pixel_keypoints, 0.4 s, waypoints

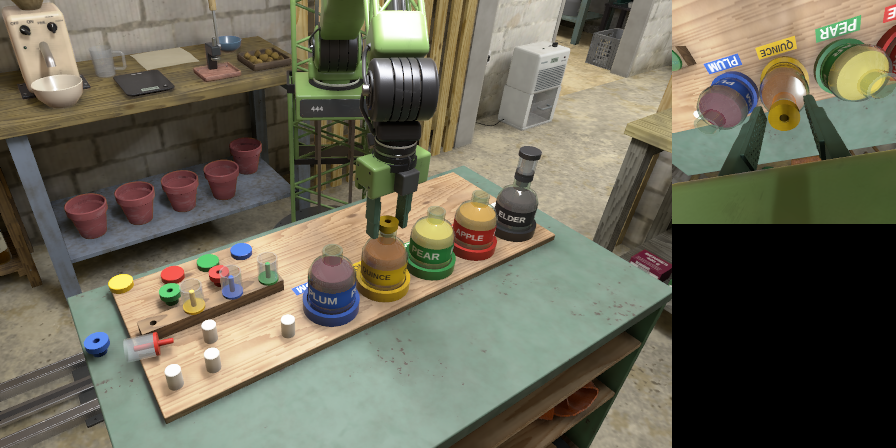R 85 9 865, -3 82 58, 84 -29 45, 49. Base. Camera 638, 2 -82 -58

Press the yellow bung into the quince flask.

R556407496534510498564494495 B500500500
